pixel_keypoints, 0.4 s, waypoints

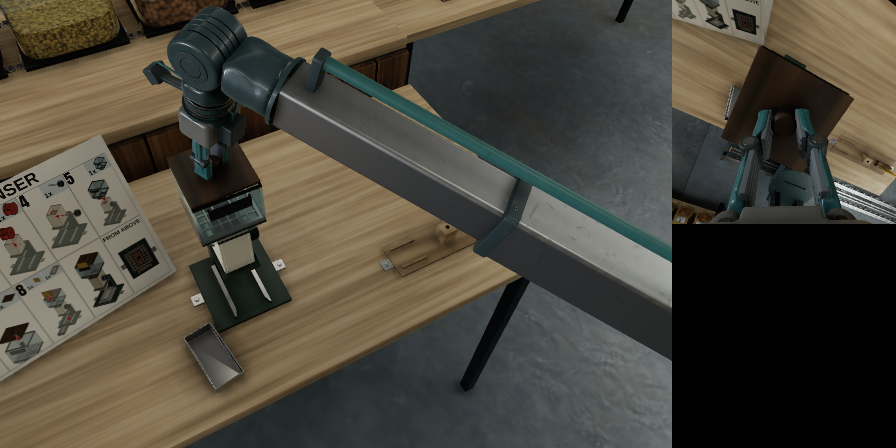R -185 -93 850, -18 47 87, 53 -70 48, 23. Base. Camera 1750, 1 -61 -79

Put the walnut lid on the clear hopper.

R378329516373415516381403504 B500500500
